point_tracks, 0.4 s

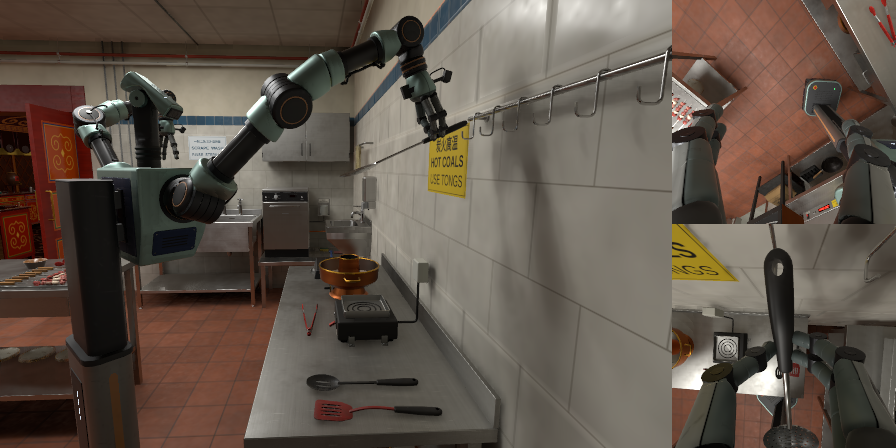R 244 -225 885, 36 90 23, 16 19 -97, 14, tips 0 -16 145, 12 16 146, -12 15 146. L -716 -290 1523, 0 99 15, 75 10 -66, 126, tips 0 75 145, 12 -74 147, -12 -74 147. Camera 628, 0 -99 -15
0: (418.4, 84.4, 0.857)
1: (430.2, 132.8, 0.902)
2: (436.1, 131.9, 0.868)
3: (0.000, -0.016, 0.145)
4: (0.012, 0.016, 0.146)
5: (-0.012, 0.015, 0.146)
10: (165.7, 126.5, 1.505)
11: (175.4, 155.0, 1.475)
12: (160.4, 155.7, 1.571)
13: (0.000, 0.075, 0.145)
14: (0.012, -0.074, 0.147)
15: (-0.012, -0.074, 0.147)

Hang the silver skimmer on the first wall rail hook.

0: (419.2, 88.6, 0.867)
1: (431.4, 136.4, 0.904)
2: (434.7, 136.0, 0.885)
3: (0.000, 0.013, 0.130)
4: (0.012, -0.010, 0.133)
5: (-0.012, -0.012, 0.132)
10: (165.8, 126.6, 1.505)
11: (175.5, 155.1, 1.476)
12: (160.6, 155.8, 1.572)
